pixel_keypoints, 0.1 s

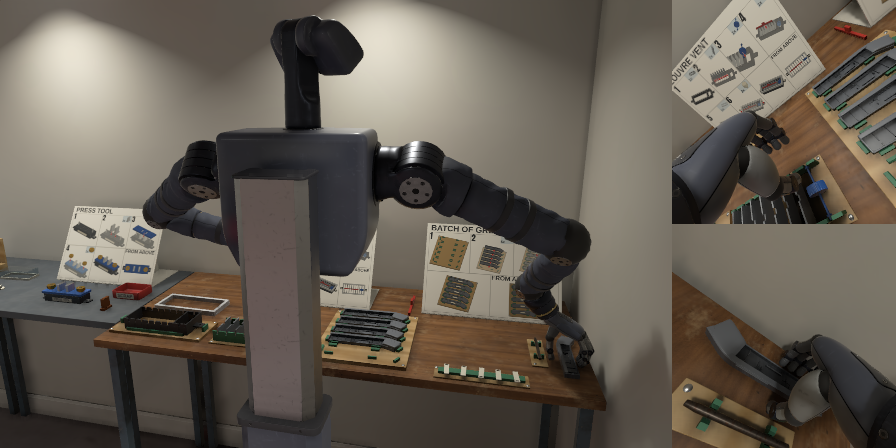R 605 350 1356, 2 97 25, 96 5 -26, 53, tips 15 13 124, 21 80 125, 4 81 125, -13 81 122, -27 84 109. L -119 216 1487, 2 97 26, -29 25 -92, 44, tips 15 -18 124, 21 -76 125, 4 -76 125, -13 -77 122, -28 -79 109. Base. Camera 705, -2 -97 -25

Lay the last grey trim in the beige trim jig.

R731634500717695498737698502t500513500i500488500m500488500r500488500l500489500 L456551500453617497463603503t500500500i500500500m500500500r500499500l500500500 B500500500
